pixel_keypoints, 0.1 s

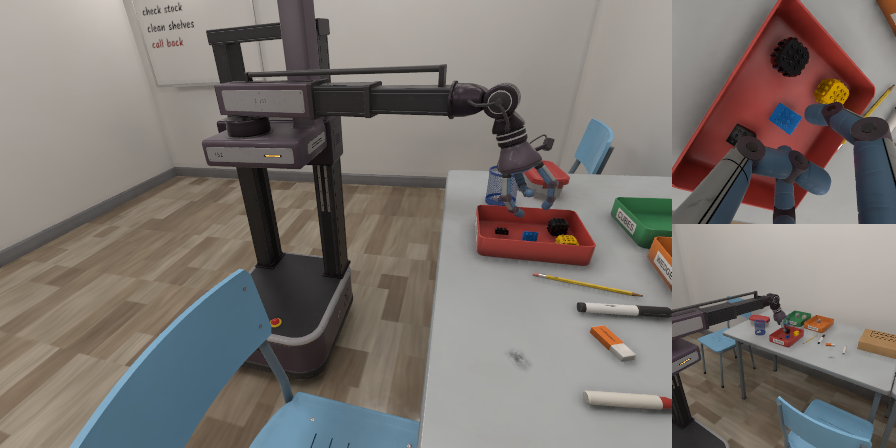R 447 -42 791, 37 91 21, -22 30 -93, 43, tips 0 29 102, 26 15 147, -26 16 147. Camera 455, -8 -88 -47

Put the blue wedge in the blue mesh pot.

R688407471691476480696490491t500500500i500500500m500500500
